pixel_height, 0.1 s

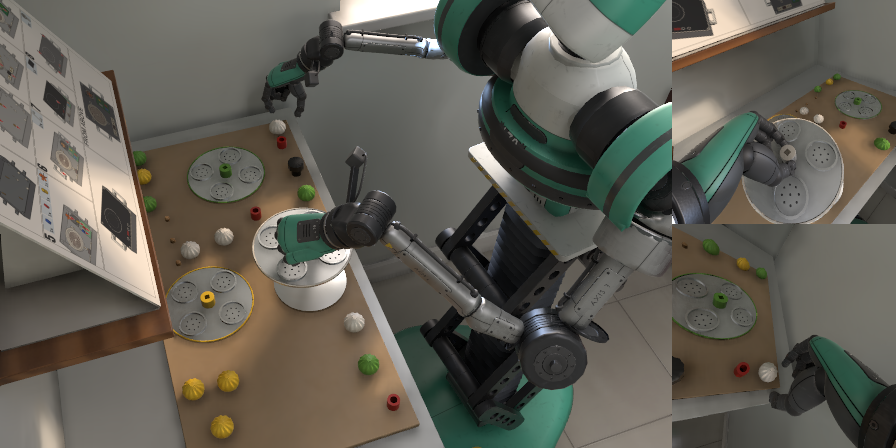R -112 1084 1242, 0 100 0, -98 0 20, 27, tips 15 18 124, 15 76 125, 6 43 74, -10 40 66, -21 39 60. L -53 946 754, -1 91 42, 100 1 1, 10, tips 15 -29 124, 16 -64 125, 6 -45 63, -10 -43 56, -22 -42 51. Base. Camera 1152, 0 77 64, 100 0 0

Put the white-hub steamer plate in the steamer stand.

R284109068500500500499i500501500m500500500r500501500l500501500 L305221207500496500490t501483495i502516495m500500500r500500500l501501501 B500500500
